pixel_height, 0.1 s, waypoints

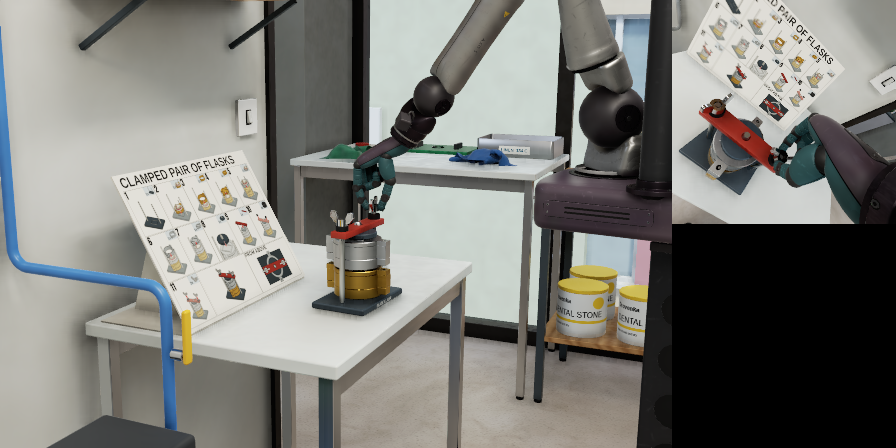R 72 300 1633, 1 100 0, -93 1 37, 6, tips 14 33 124, 16 62 125, 6 45 63, -11 43 56, -22 42 51. Camera 482, 0 20 98, 100 0 0

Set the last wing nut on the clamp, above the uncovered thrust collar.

R374203183500500500494t501505498i501495499m500500500r500500500l500500500
